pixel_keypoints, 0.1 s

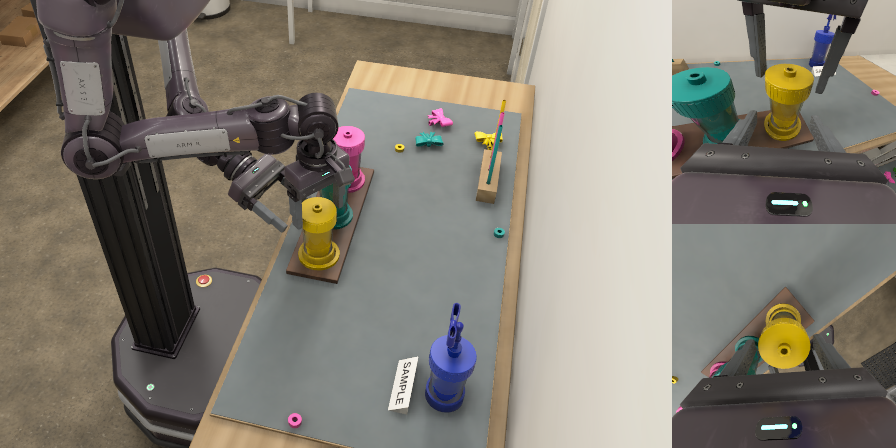R -33 -25 1264, -1 71 70, -79 43 -44, 83. L -81 -23 1317, 76 64 -8, -56 58 -59, 76. Base. Camera 1823, 1 -71 -71

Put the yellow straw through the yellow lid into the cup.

R476384477502445477457481477 L407387473440471477469429479 B500500500
